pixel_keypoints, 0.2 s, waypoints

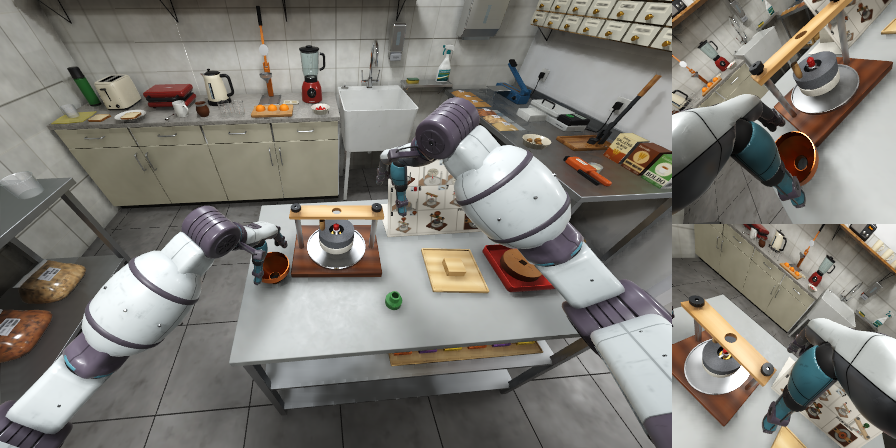R 147 -83 685, 0 72 69, -28 -66 70, 84, tips 21 -14 152, 22 127 154, 9 54 93. L -193 103 735, 0 72 70, -30 66 -68, 119, tips 22 12 152, 34 -127 155, 9 -128 155. Base. Head 1 44. Camera 689, 0 -72 -69

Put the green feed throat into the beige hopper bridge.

R559400489561475496545444488t500506501i500495501m500500500 L425508500420582496445524504t500500500i500498500m500500500 B500500500
